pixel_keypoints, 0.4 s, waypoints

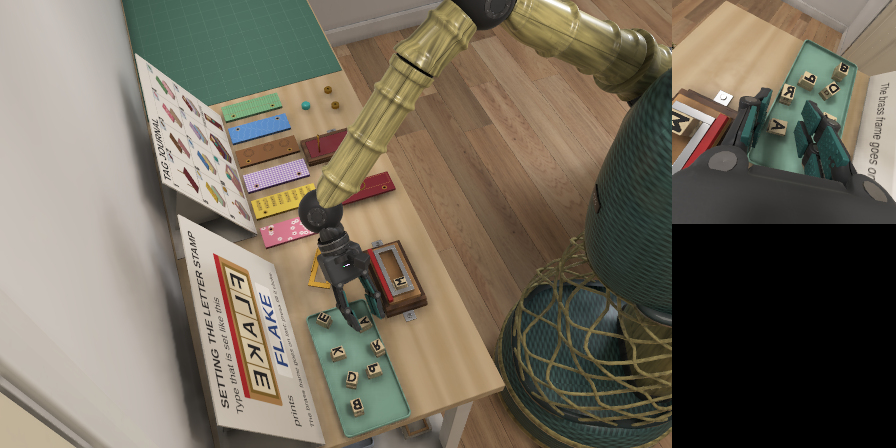R 57 182 1266, 37 90 23, -87 43 -24, 42. Camera 1203, -6 -58 -81

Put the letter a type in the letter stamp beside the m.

R505557502539625501516644503
